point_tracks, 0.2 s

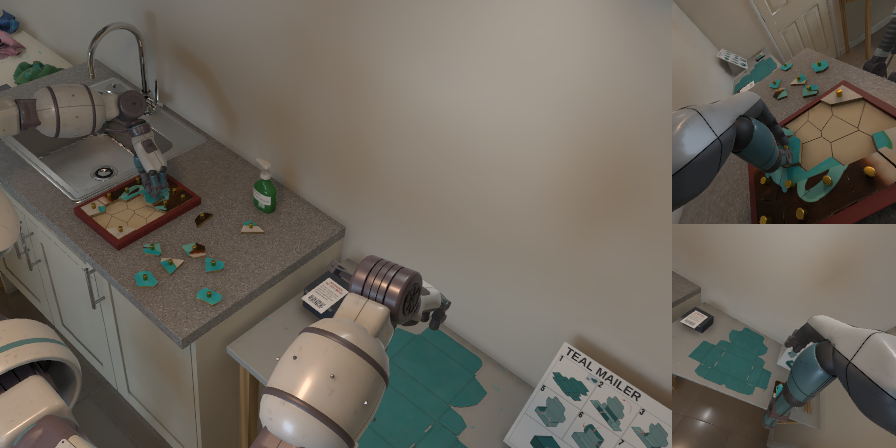R 117 198 1196, -10 74 66, 71 -41 57, 119, tips 21 -14 152, 30 130 154, 6 130 155. L -540 -98 2013, -8 77 63, -71 -49 51, 0, tips 22 -44 153, 24 -73 155, 9 -55 86. Base. Camera 2286, 10 -74 -66
0: (413.6, 289.7, 1.117)
1: (374.7, 356.9, 1.157)
2: (426.8, 316.6, 1.236)
3: (0.021, -0.014, 0.152)
4: (0.030, 0.130, 0.154)
5: (0.006, 0.130, 0.155)
10: (148.2, 155.7, 1.937)
11: (149.8, 188.0, 2.018)
12: (153.7, 191.2, 2.008)
13: (0.022, -0.044, 0.153)
14: (0.024, -0.073, 0.155)
15: (0.009, -0.055, 0.086)
base: (0.000, 0.000, 0.000)

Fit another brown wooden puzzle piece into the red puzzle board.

0: (413.6, 289.8, 1.117)
1: (374.7, 357.0, 1.157)
2: (426.8, 316.7, 1.236)
10: (148.6, 156.8, 1.940)
11: (150.3, 188.9, 2.021)
12: (154.1, 192.1, 2.011)
13: (0.023, -0.047, 0.152)
14: (0.024, -0.069, 0.154)
15: (0.009, -0.055, 0.085)
